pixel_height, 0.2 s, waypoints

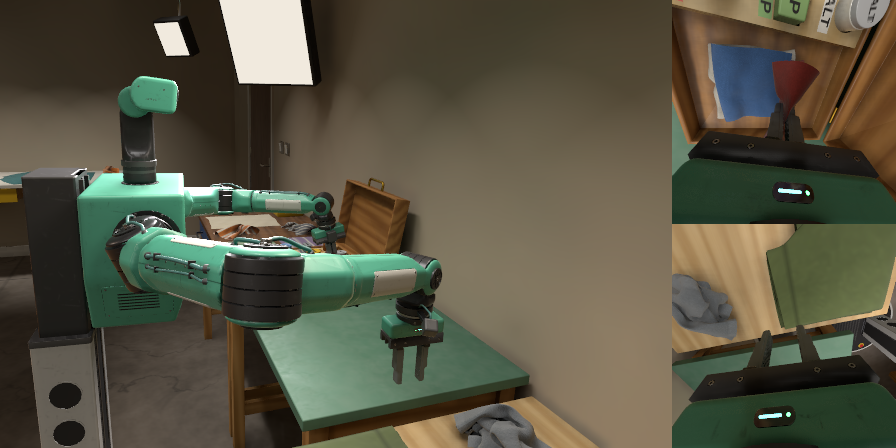R 158 508 872, 0 100 0, -95 0 -32, 36. L 7 546 1727, 20 98 8, 91 -22 35, 4. Base. Camera 648, 1 24 97, 100 -3 0

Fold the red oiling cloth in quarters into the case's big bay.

R408374141 L329259095502500493497 B500500500
